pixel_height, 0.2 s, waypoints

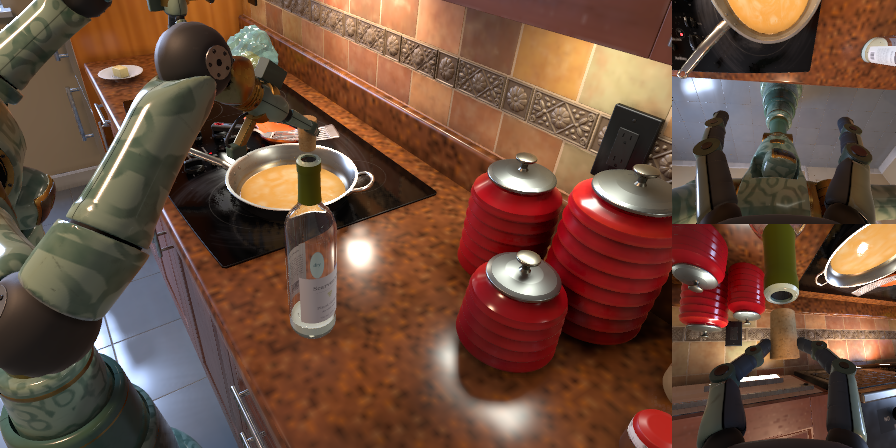R -36 245 529, 51 63 59, -75 0 66, 18, tips 0 -14 96, 0 14 96. L -235 230 751, 0 100 0, 51 0 -86, 83, tips 0 50 96, 0 -49 97. Camera 586, 1 59 81, 100 -1 0

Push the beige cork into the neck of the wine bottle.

R304127340500500500485t500511496i500485494 L182055357500500500500
